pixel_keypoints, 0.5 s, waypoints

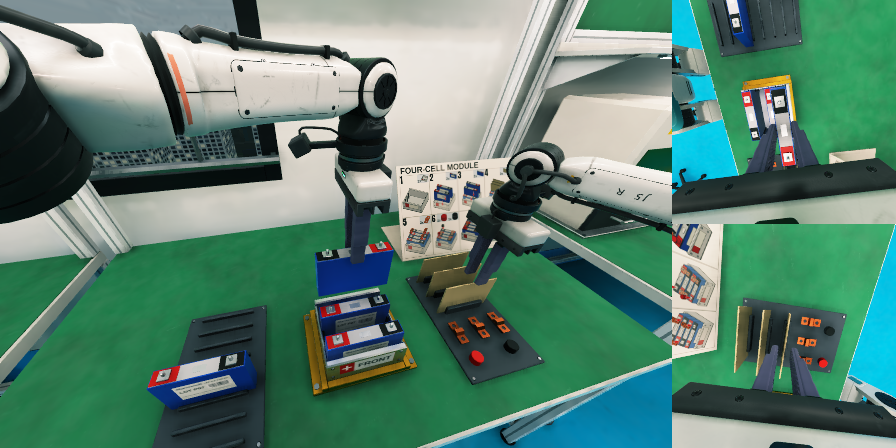R 322 114 513, 0 81 58, 24 56 -79, 22. L 35 48 420, 0 82 58, -23 -56 79, 27. Base. Camera 520, 0 -82 -58

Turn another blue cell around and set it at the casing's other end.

R660511499 L517496589513563550516575603
